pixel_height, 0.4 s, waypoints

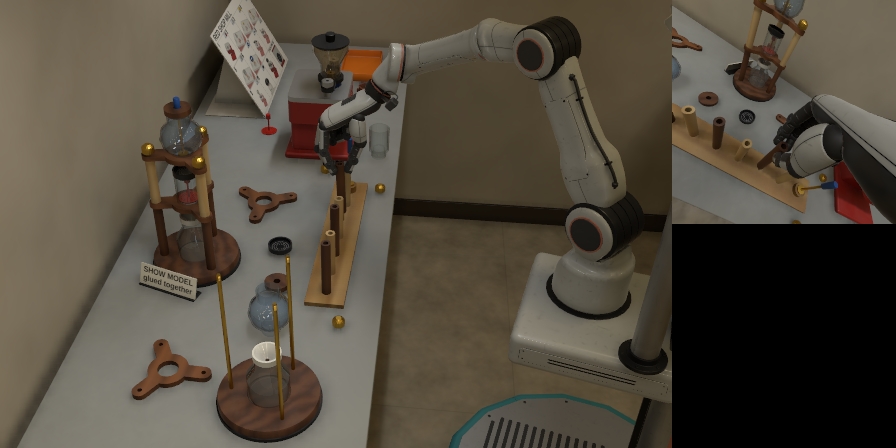R 7 1066 1698, -1 100 -10, -99 0 11, 11, tips 21 51 177, 34 84 178, 9 83 178, -15 61 79, -31 59 72. Base. Camera 1244, 0 59 81, 100 1 0

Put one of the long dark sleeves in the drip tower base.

R306147282506492499489t503515496i498491497m500494498r500500499l501500500 B500500500
